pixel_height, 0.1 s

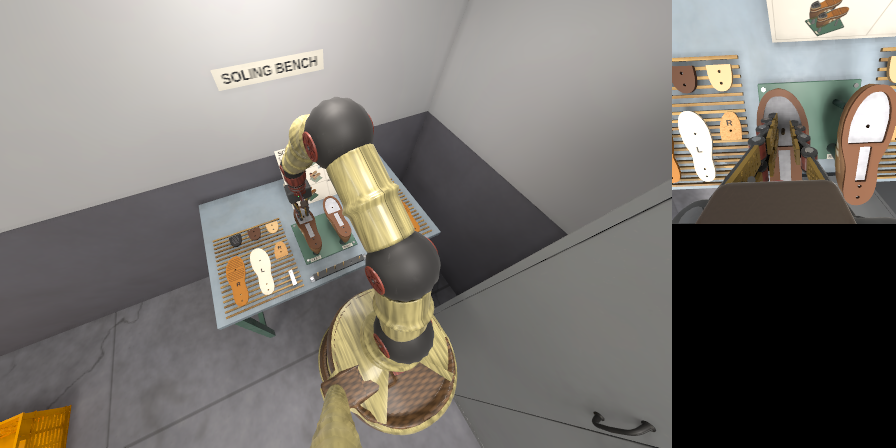R -140 806 554, 0 100 0, 91 0 41, 18. Base. Camera 955, 0 85 53, 100 0 0

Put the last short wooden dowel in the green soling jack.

R302211156 B500500500
